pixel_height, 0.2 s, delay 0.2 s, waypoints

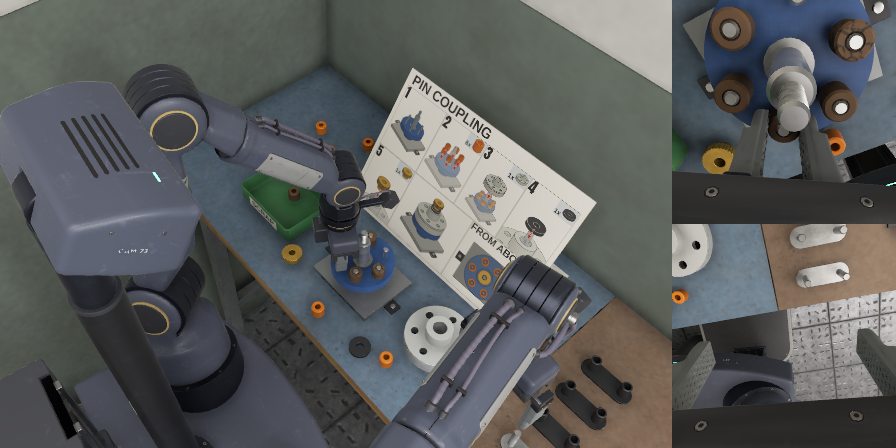R 208 856 374, 0 100 0, 57 0 -82, 110. L 5 1052 702, 0 100 0, 17 0 -98, 23. Base. Camera 1133, 0 80 59, 100 0 0

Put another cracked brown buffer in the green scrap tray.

R494382277500500500500 L339254091500501500487 B501500499
